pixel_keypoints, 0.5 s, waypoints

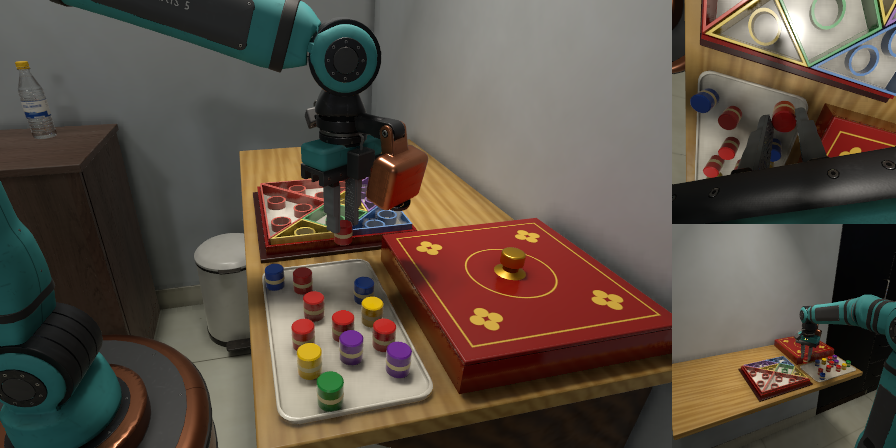R 10 -6 622, 0 89 46, 74 -31 60, 26. Camera 366, 0 -89 -46

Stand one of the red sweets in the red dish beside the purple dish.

R504316787496416772512408758
